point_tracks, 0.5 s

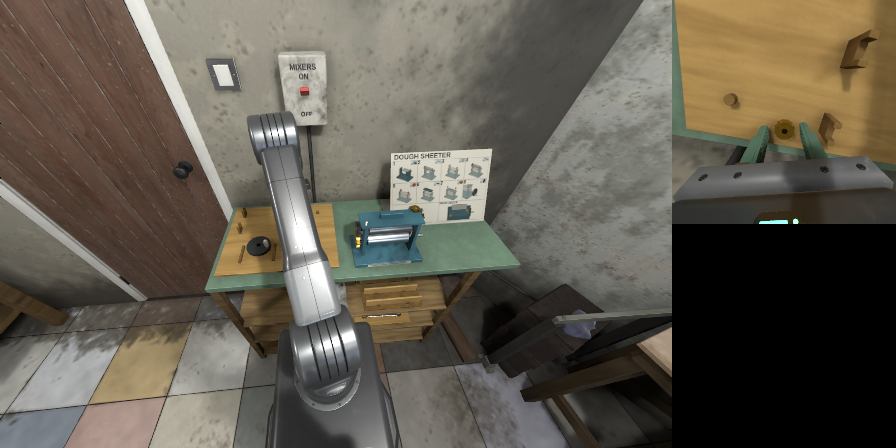R -166 -81 1008, 0 71 70, -93 26 -26, 44. Base. Head -5 44. Camera 684, 0 -71 -70
0: (294.8, 182.6, 0.923)
1: (305.0, 203.2, 1.016)
2: (291.2, 206.6, 0.999)
base: (0.000, 0.000, 0.000)
head: (-0.092, 0.775)

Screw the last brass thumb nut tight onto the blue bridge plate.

0: (295.2, 184.7, 0.930)
1: (305.3, 205.0, 1.023)
2: (291.6, 208.4, 1.007)
